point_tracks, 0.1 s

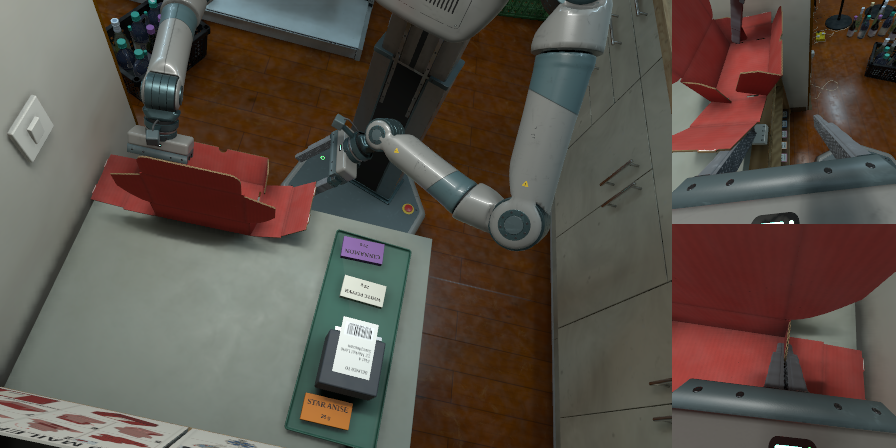R -409 -55 1124, -21 83 52, -98 -21 -6, 2. L -91 -120 1212, -77 29 57, 5 -86 51, 109. Base. Camera 1909, 15 -43 -89
0: (159.9, 152.5, 1.061)
1: (163.7, 200.2, 1.125)
2: (154.0, 198.2, 1.123)
10: (335.6, 157.3, 1.144)
11: (300.7, 154.8, 1.244)
12: (296.4, 196.4, 1.179)
base: (0.000, 0.000, 0.000)

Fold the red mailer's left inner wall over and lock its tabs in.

0: (161.0, 157.6, 1.074)
1: (164.4, 203.6, 1.140)
2: (155.9, 201.8, 1.139)
10: (324.4, 144.6, 1.114)
11: (293.1, 152.2, 1.223)
12: (293.4, 192.5, 1.151)
